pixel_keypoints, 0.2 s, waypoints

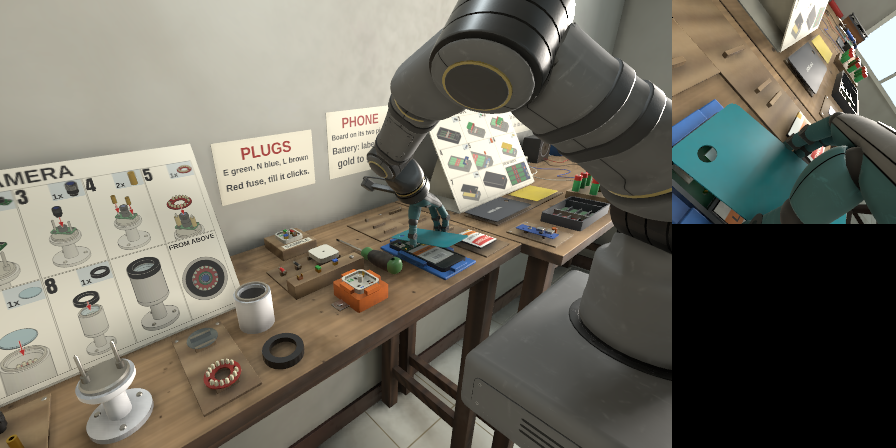R 191 26 714, 10 94 34, 81 -27 52, 69, tips 13 0 105, 17 82 106, 4 81 106. Base. Camera 357, -5 -92 -39

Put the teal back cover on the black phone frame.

R591441495576530507598515498t500511500i500492501m500498500 B500500500
